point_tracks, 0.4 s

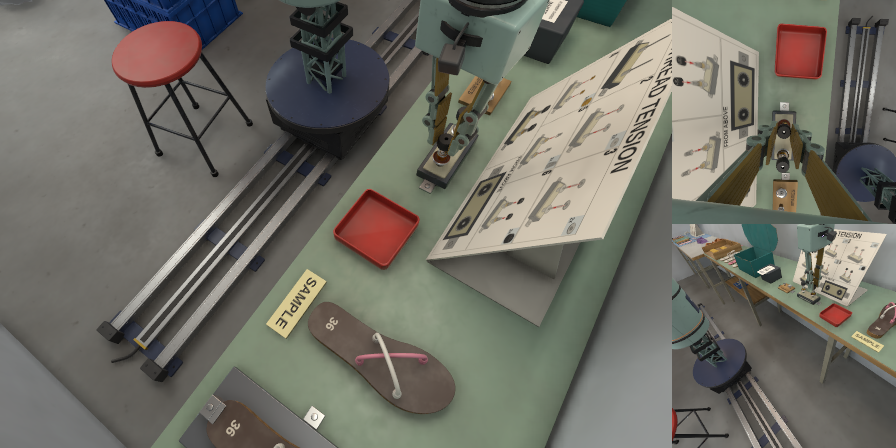R 181 -145 644, 7 46 88, -76 -55 35, 26. Camera 1381, -7 -46 -89
0: (462.3, 75.0, 0.538)
1: (459.0, 140.3, 0.636)
2: (434.6, 126.9, 0.652)

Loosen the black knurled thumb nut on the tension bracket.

0: (462.2, 75.1, 0.538)
1: (457.6, 133.3, 0.643)
2: (435.7, 133.7, 0.646)
